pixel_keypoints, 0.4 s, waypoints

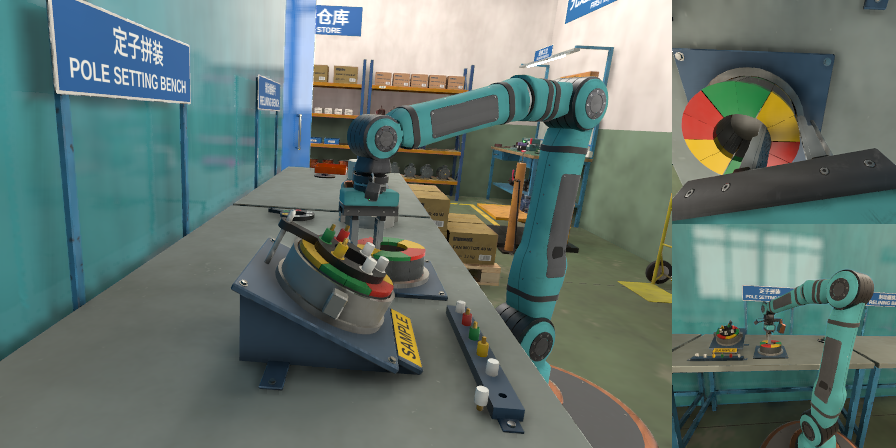R 59 50 908, -6 97 24, -98 -1 -22, 37. Base. Camera 321, 6 -97 -23

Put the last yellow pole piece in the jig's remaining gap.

R532444499544531501511531498 B500500500
